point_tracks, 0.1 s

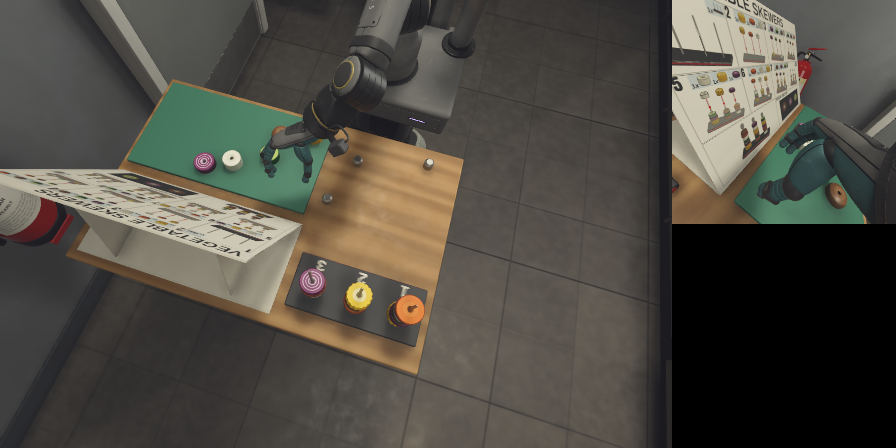R -89 -93 645, -9 67 73, -98 -21 7, 52, tips 12 7 105, 18 71 105, 3 72 105. Base. Camera 690, 1 -34 -94
0: (286.9, 115.5, 0.557)
1: (306.0, 177.1, 0.643)
2: (269.0, 169.5, 0.648)
3: (0.012, 0.007, 0.105)
4: (0.018, 0.071, 0.105)
5: (0.003, 0.072, 0.105)
base: (0.000, 0.000, 0.000)

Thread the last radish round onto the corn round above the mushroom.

0: (266.9, 104.9, 0.580)
1: (282.2, 167.6, 0.664)
2: (249.2, 154.1, 0.673)
3: (0.013, 0.007, 0.105)
